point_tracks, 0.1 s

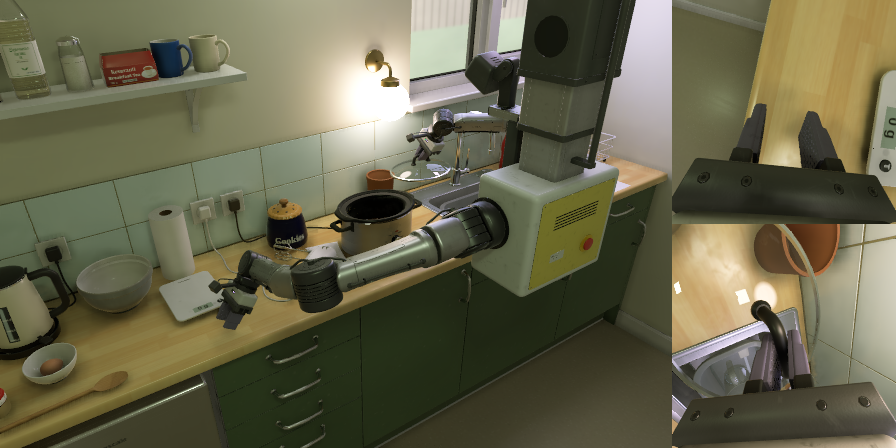R 329 -265 1906, -32 57 75, -45 -79 41, 12. L -303 268 1379, -46 88 9, -57 -37 74, 38. Base. Camera 1116, -4 -88 -48
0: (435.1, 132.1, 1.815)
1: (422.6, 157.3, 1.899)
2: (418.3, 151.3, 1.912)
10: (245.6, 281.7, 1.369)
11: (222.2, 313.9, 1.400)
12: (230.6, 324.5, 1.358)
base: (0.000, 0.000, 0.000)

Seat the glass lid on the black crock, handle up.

0: (426.7, 136.1, 1.777)
1: (413.4, 160.6, 1.863)
2: (410.6, 156.6, 1.871)
10: (245.6, 281.6, 1.369)
11: (222.2, 313.8, 1.401)
12: (230.6, 324.4, 1.358)
